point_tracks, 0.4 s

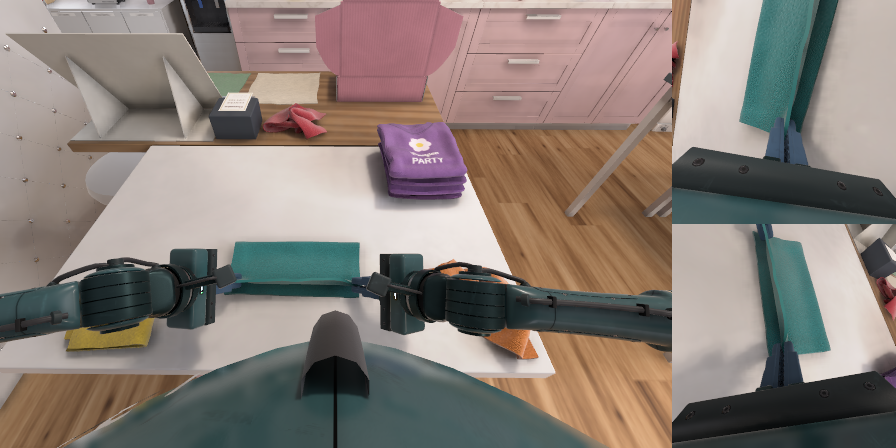R 42 107 513, -58 7 81, 0 -100 9, 3. L -185 102 526, 28 9 96, 1 100 -10, 3. Base. Head 0 49. Camera 1289, 0 -66 -75
0: (413.5, 292.3, 0.416)
1: (359.0, 290.9, 0.512)
2: (358.9, 277.3, 0.514)
10: (179.3, 287.6, 0.411)
11: (231.8, 286.3, 0.524)
12: (232.2, 273.2, 0.527)
base: (0.000, 0.000, 0.000)
head: (-0.002, 0.852)

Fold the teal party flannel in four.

0: (414.0, 294.4, 0.413)
1: (359.3, 298.2, 0.509)
2: (359.3, 272.7, 0.513)
10: (178.3, 289.1, 0.408)
11: (231.1, 293.5, 0.521)
12: (231.9, 268.4, 0.525)
